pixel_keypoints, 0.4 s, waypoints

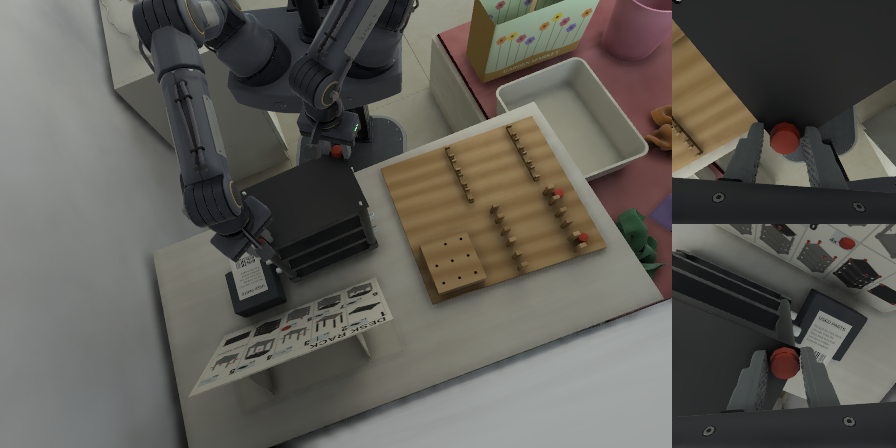R -153 42 869, 17 34 93, -63 76 -17, 29. L 2 -157 914, 16 34 93, -93 -25 26, 35. Base. Camera 1092, -17 -34 -93

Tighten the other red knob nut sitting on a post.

R402499500427508506421550494 L490340501486394496514383506
